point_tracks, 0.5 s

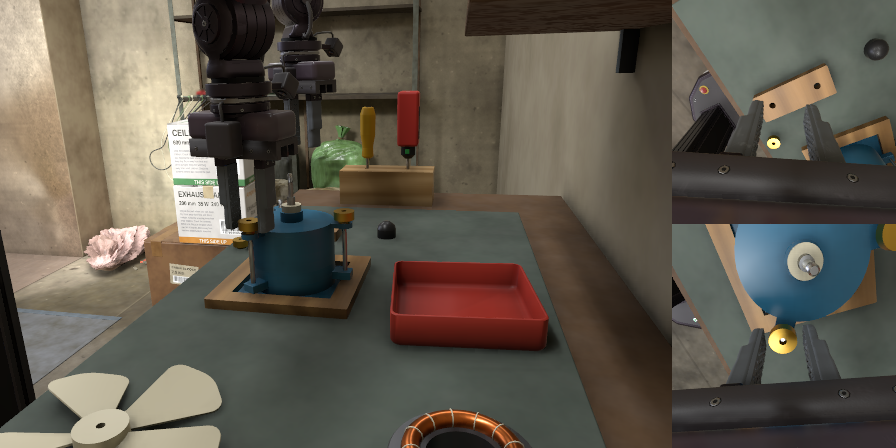R -99 -6 611, 3 96 29, 91 9 -40, 33. L -52 -140 880, 3 96 28, 73 17 -66, 36. Base. Camera 1131, -3 -96 -29
0: (239.7, 111.1, 0.577)
1: (228.9, 216.1, 0.622)
2: (268.5, 220.2, 0.601)
10: (299.2, 61.5, 0.846)
11: (315.2, 139.0, 0.861)
12: (291.4, 136.8, 0.899)
base: (0.000, 0.000, 0.000)

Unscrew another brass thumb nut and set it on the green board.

0: (239.1, 111.0, 0.577)
1: (243.4, 216.4, 0.619)
2: (251.9, 220.0, 0.604)
10: (298.9, 61.8, 0.846)
11: (314.7, 139.3, 0.861)
12: (290.9, 137.1, 0.899)
